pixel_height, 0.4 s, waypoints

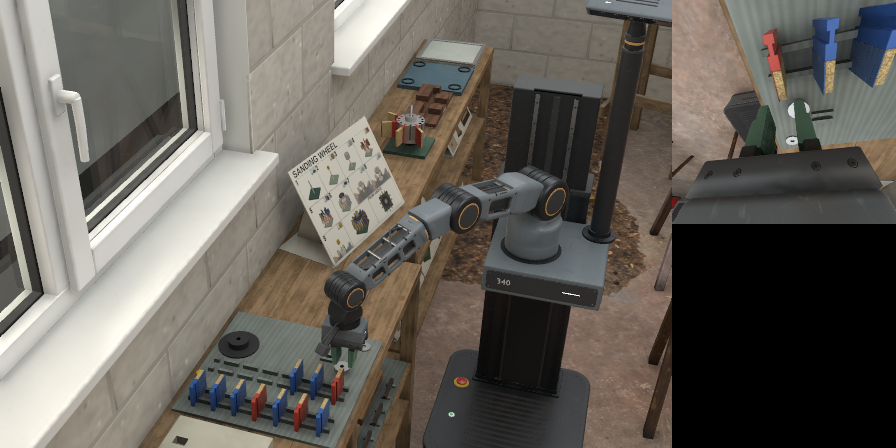R 21 1348 1587, 0 100 -1, -95 0 32, 26. Base. Camera 1437, 0 53 85, 100 0 0

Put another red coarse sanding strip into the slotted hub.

R344356089500500500500 B538500500
